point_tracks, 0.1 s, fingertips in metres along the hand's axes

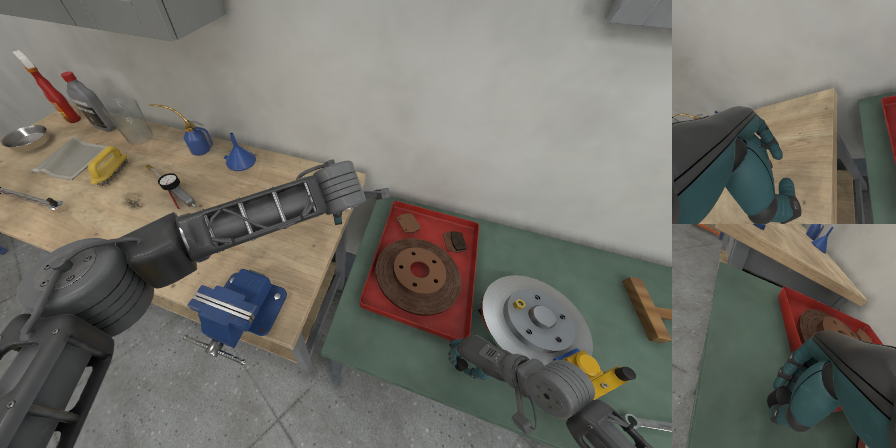R 309 344 669, 0 61 79, -62 -62 48, 18, tips 15 29 124, 24 62 125, 6 62 125, -10 41 58. L -5 -31 667, 0 58 81, 23 79 -57, 14, tips 17 -26 107, 17 -68 108, 6 -43 74, -10 -41 66. Base. Camera 779, 0 -61 -79
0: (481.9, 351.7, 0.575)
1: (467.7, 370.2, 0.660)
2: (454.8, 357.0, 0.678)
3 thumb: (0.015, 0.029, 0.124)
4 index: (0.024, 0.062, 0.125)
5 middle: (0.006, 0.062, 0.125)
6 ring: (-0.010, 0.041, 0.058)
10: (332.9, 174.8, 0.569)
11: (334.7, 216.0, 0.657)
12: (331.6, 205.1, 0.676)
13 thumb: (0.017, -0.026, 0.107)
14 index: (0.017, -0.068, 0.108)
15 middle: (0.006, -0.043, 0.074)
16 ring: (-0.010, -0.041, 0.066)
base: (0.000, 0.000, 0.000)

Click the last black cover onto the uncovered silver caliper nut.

0: (508.1, 355.7, 0.546)
1: (486.6, 372.0, 0.635)
2: (478.5, 362.9, 0.647)
3 thumb: (0.016, 0.040, 0.121)
4 index: (0.023, 0.056, 0.124)
5 middle: (0.006, 0.056, 0.123)
6 ring: (-0.010, 0.042, 0.056)
10: (333.1, 174.8, 0.569)
11: (334.9, 216.0, 0.657)
12: (331.7, 205.2, 0.676)
13 thumb: (0.017, -0.026, 0.106)
15 middle: (0.007, -0.043, 0.074)
